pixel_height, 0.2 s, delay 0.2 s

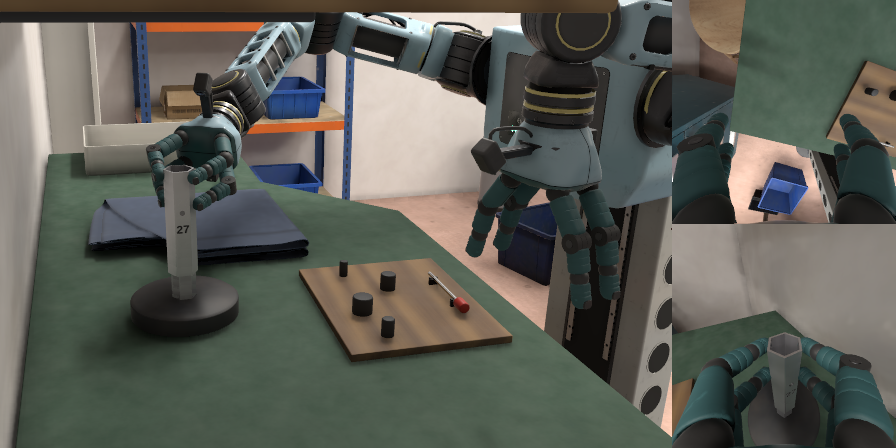R -176 272 886, -18 30 -94, -98 0 19, 26, tips 19 -20 131, 19 22 131, -19 22 131, -19 -21 131. L 195 271 669, 0 100 0, -54 0 84, 112, tips 19 66 131, 19 -66 131, -19 -66 131, -19 66 131. Camera 436, 1 33 94, 100 -3 0

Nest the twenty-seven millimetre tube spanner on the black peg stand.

R181210133500500500486t500500500i500499500m500498499r500501500 L538262165500500500500
